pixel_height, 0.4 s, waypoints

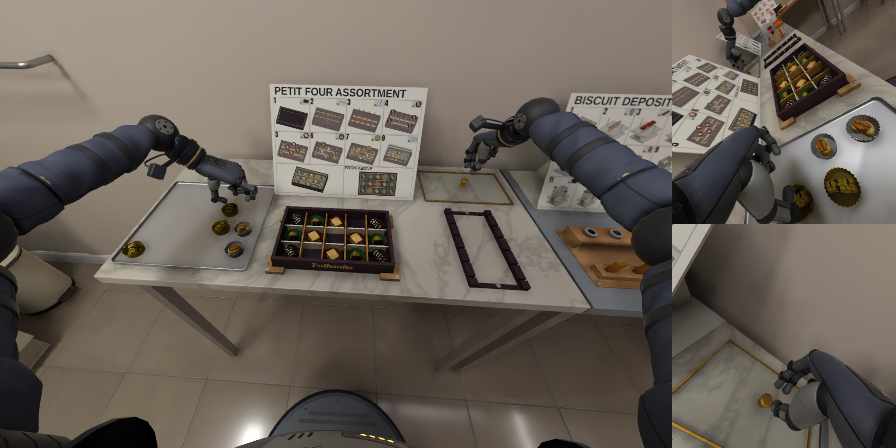R 404 409 597, 0 100 1, 7 -1 100, 14, tips 15 32 124, 24 62 125, 7 61 125, -10 40 66, -21 39 59. L -266 437 472, 0 100 0, -99 0 -10, 29, tips 16 -17 107, 16 -78 107, 6 -44 74, -10 -41 65, -22 -40 59. Base. Head 2 48. Camera 486, 0 74 67, 100 0 0

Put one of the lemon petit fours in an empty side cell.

R471166077500500500499t500500500i501500500m500500500r500500500l500500500 L228206027500507500499t500500500i500500500m500500500r500501501l500501501
